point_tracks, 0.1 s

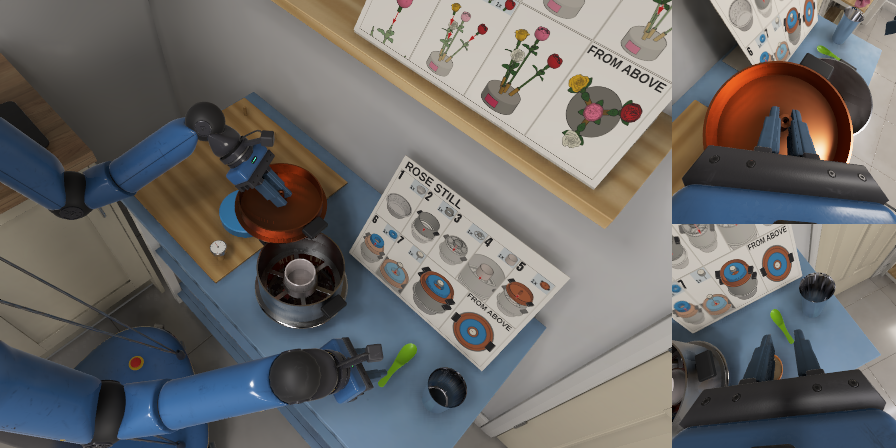R 68 262 871, 57 17 80, 43 77 -47, 30. L -118 -59 1023, 61 63 49, -37 77 -52, 16. Base. Camera 1050, 6 -55 -83
0: (334.6, 369.7, 0.775)
1: (365.7, 352.5, 0.883)
2: (378.3, 377.0, 0.859)
10: (241.8, 157.5, 0.965)
11: (277.1, 202.0, 1.014)
12: (284.2, 189.9, 1.033)
base: (0.000, 0.000, 0.000)

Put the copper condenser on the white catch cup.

0: (334.4, 369.8, 0.774)
1: (365.5, 352.5, 0.882)
2: (378.2, 377.0, 0.859)
10: (247.8, 171.3, 0.926)
11: (286.0, 213.8, 0.980)
12: (290.0, 206.5, 0.990)
